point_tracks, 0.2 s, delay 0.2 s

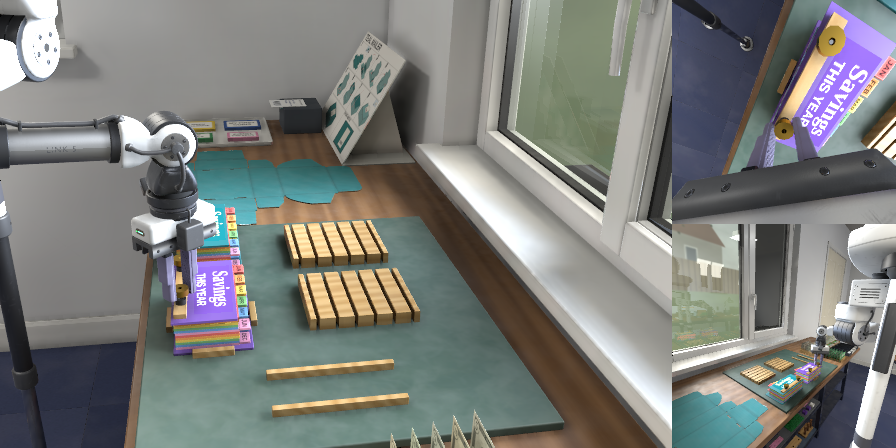R -227 93 1083, -2 92 40, 66 -29 69, 25. Base. Camera 627, 2 -92 -40
0: (172.6, 210.5, 1.034)
1: (165.7, 292.4, 1.067)
2: (190.7, 281.6, 1.098)
base: (0.000, 0.000, 0.000)

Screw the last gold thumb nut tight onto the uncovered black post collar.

0: (174.7, 211.2, 1.035)
1: (173.3, 287.2, 1.084)
2: (187.1, 287.9, 1.083)
